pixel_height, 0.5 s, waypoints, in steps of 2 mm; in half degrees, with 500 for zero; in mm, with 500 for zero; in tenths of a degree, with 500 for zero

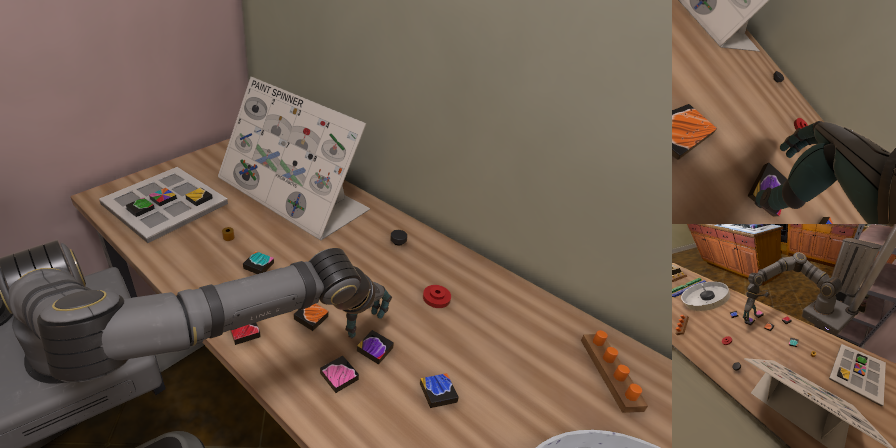R 65 658 597, -1 100 0, 67 0 75, 56, tips 13 5 104, 17 74 105, 4 73 105. Base. Camera 1556, 1 60 80, 100 -2 0

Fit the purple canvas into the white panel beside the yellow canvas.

R376331445500492500501t500499500i500500500m500500500
